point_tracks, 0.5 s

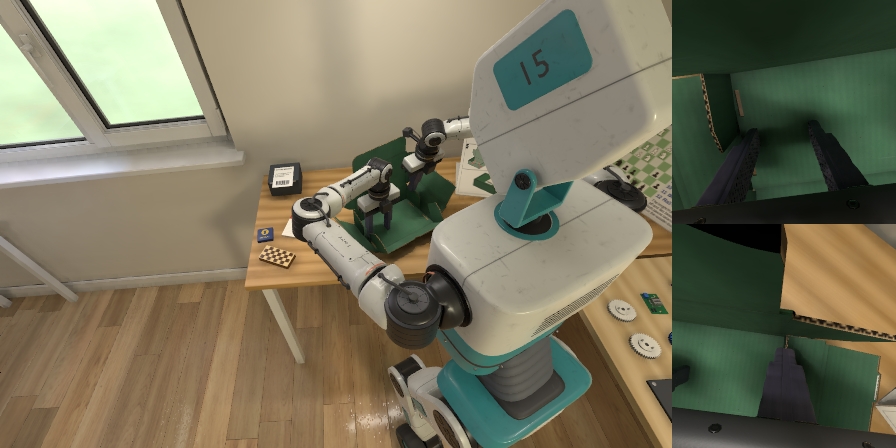R 267 -131 1178, -4 49 87, 86 -43 28, 0. L 145 20 1148, 9 67 74, 86 -42 28, 58. Base. Camera 1648, -9 -67 -74
0: (420.0, 163.3, 1.073)
1: (409.0, 186.7, 1.175)
2: (413.5, 184.5, 1.181)
10: (377.7, 203.7, 1.059)
11: (387.1, 223.9, 1.158)
12: (368.1, 233.7, 1.137)
base: (0.000, 0.000, 0.000)

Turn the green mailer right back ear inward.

0: (423.8, 171.3, 1.075)
1: (412.7, 194.3, 1.176)
2: (417.3, 192.0, 1.181)
10: (377.4, 207.4, 1.072)
11: (386.8, 227.2, 1.171)
12: (368.0, 237.0, 1.149)
